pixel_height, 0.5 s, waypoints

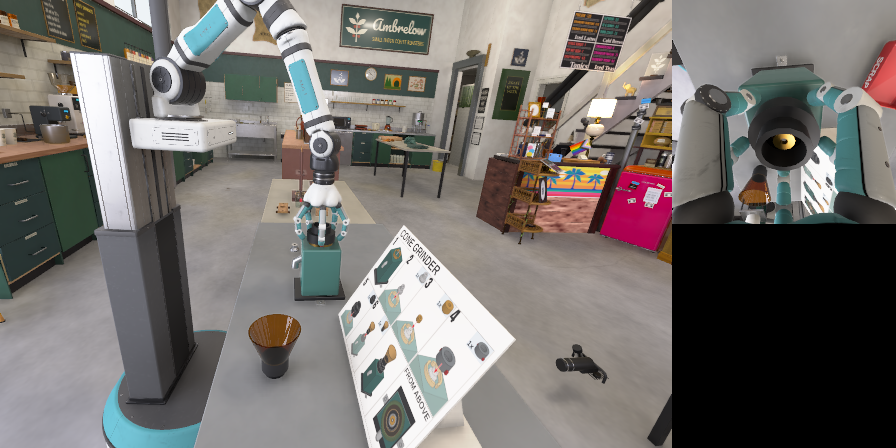R -23 332 849, 0 100 0, 63 0 -77, 94, tips 0 -55 146, 52 -17 146, 32 44 147, -33 44 146, -53 -17 146. Base. Camera 521, 2 33 94, 100 -6 0

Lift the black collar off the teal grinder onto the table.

R320232189500619500501t500499500i500500500m501501500r500500500l500500500 B500500500
